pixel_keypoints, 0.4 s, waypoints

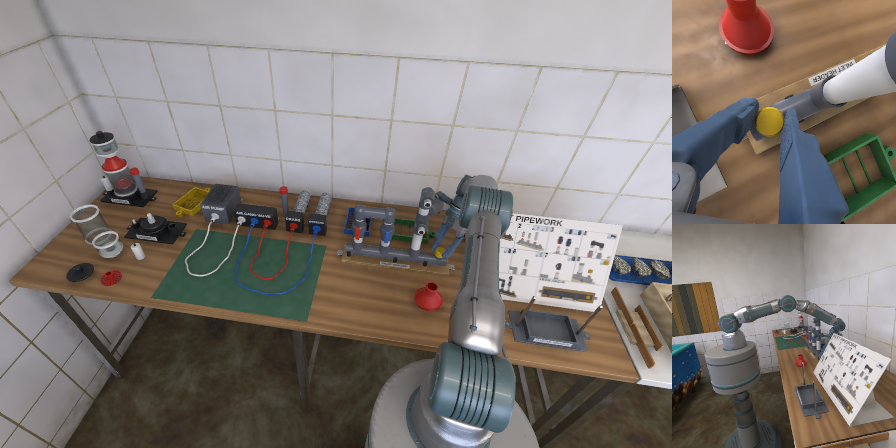R 365 90 1312, -36 85 39, -65 -53 55, 32. Base. Camera 1031, 1 -74 -68

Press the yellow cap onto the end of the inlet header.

R614494501605542498592528503 B500500500
